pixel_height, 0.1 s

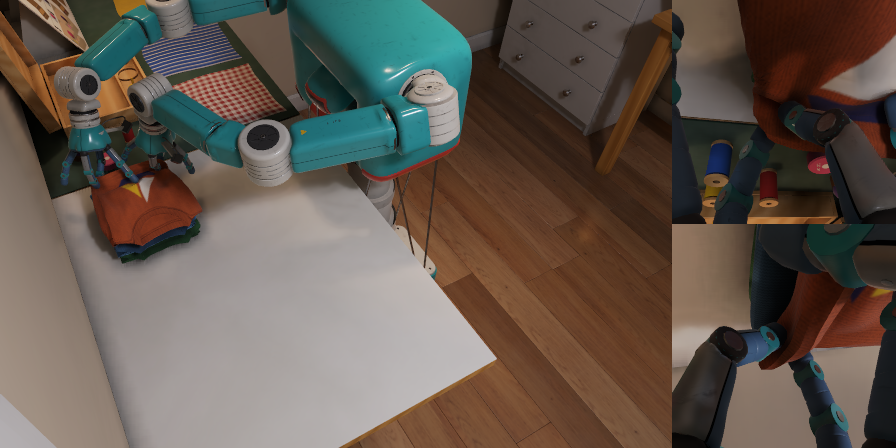R -526 910 901, 3 90 -43, -3 -42 -90, 2, tips 0 -7 124, 83 0 119, 0 9 125, -75 0 122. L -402 908 952, -18 98 10, -7 9 -99, 4, tips 0 4 124, 75 0 122, 0 -13 124, -75 0 122. Base. Camera 982, 0 76 65, 100 0 0

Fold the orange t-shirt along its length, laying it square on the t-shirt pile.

R097179072502500501498t500495499i510500493m500501497r485500491 L157162074499499502496t500506498i514500492m500501498r486500492 B500500500
